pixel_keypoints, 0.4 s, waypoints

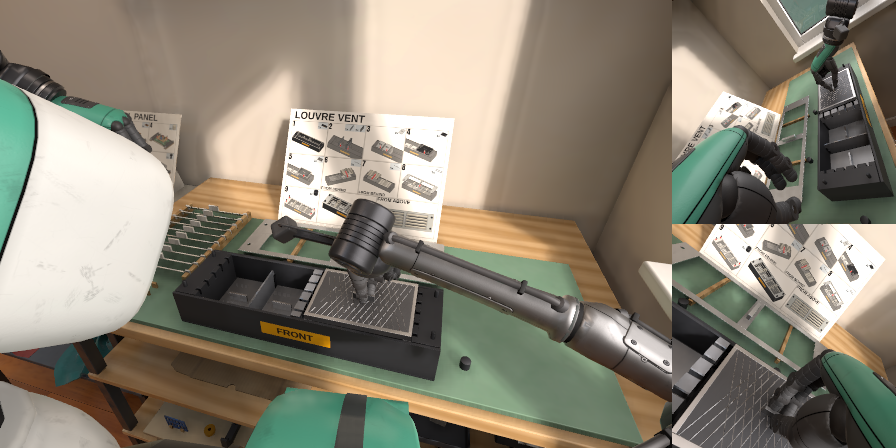R 45 110 573, 0 81 59, 30 -56 77, 0, tips 14 40 125, 24 54 126, 6 55 125, -10 43 56, -22 42 51. L -344 -82 586, 21 82 53, -97 25 1, 14, tips 15 -32 124, 24 -61 126, 7 -61 125, -10 -40 66, -21 -39 59. Base. Camera 499, -1 -85 -52

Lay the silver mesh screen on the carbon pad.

R530518510525612507528598507t502516494i498491496m500494497r500500500l500500500 L250316500282429500304420500t500500500i500500500m500500500r500499499l500500500 B500500500
